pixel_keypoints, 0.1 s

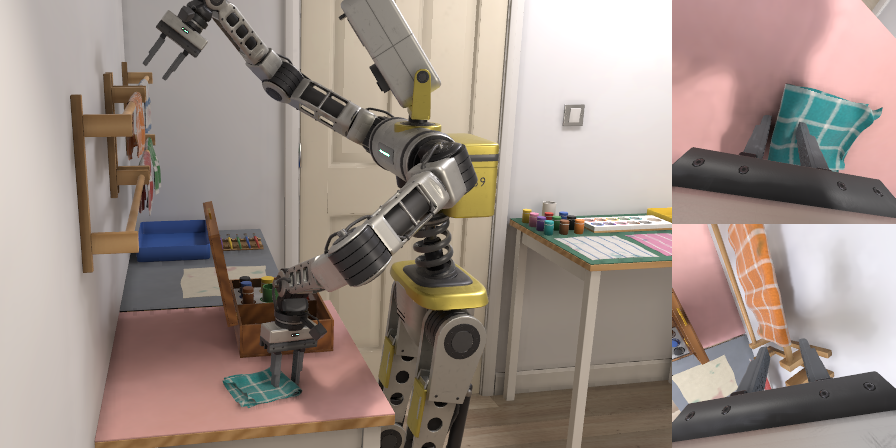R -412 -359 1694, -60 80 1, -76 -56 -32, 42. L -105 323 1531, -10 97 22, -86 3 -52, 36. Base. Camera 716, 2 -97 -25

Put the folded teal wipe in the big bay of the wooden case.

R352204500 L454648500438732501459728499 B500500500
